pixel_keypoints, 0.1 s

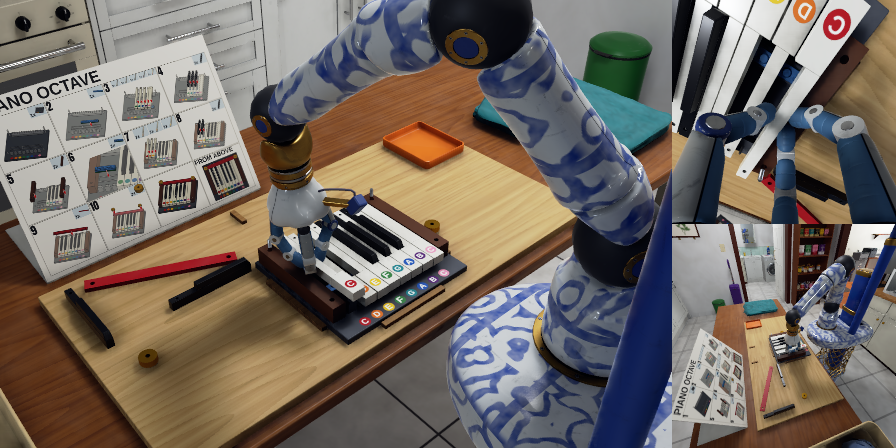R -40 54 1085, 13 78 61, -75 48 -45, 12, tips 0 -17 147, 9 8 145, -9 8 145. Base. Camera 765, -2 -81 -59

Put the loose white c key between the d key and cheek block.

R460456501478547499467557504t500508497i497496498m504495497 B500500500
